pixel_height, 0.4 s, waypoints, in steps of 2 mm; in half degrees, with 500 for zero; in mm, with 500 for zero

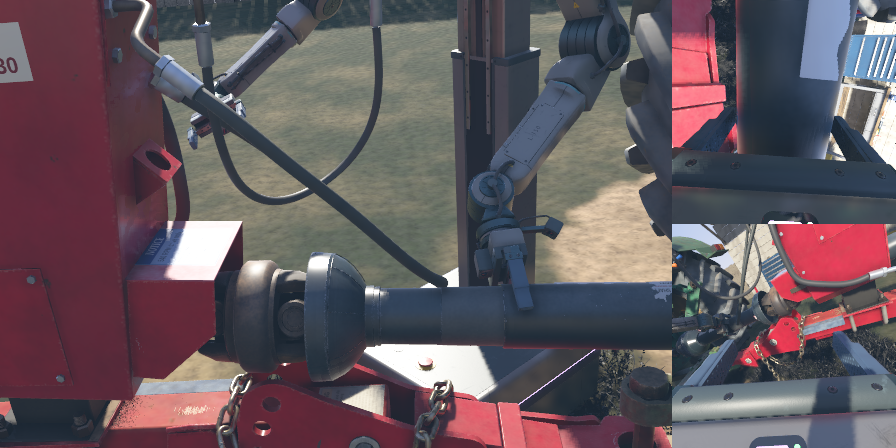R -310 503 1617, 14 7 -99, -92 38 -11, 110. L 214 623 959, 5 57 -82, -3 -82 -57, 110. Camera 1315, -4 42 91, 100 9 0

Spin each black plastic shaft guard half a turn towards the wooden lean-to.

R216130406500500500500 L523316347480497500500
